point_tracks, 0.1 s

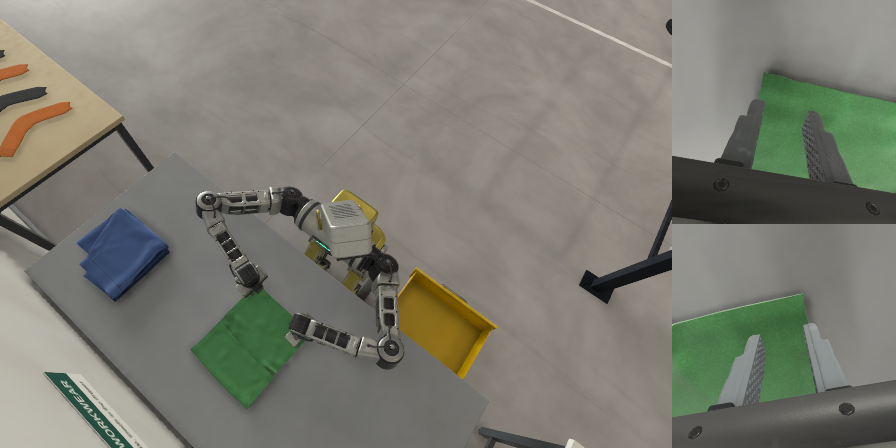R -311 250 1371, -6 42 90, 66 -66 35, 34. L -126 408 1310, -6 42 91, -66 67 -35, 34. Base. Camera 2217, 6 -42 -91
0: (249.9, 279.0, 1.262)
1: (249.4, 292.7, 1.361)
2: (259.8, 282.6, 1.380)
10: (299.9, 328.1, 1.201)
11: (295.8, 338.8, 1.300)
12: (306.0, 327.4, 1.320)
base: (0.000, 0.000, 0.000)

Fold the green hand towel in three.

0: (250.8, 280.4, 1.277)
1: (250.3, 293.9, 1.376)
2: (260.6, 283.8, 1.395)
10: (300.1, 328.8, 1.216)
11: (296.0, 339.3, 1.315)
12: (306.0, 328.0, 1.334)
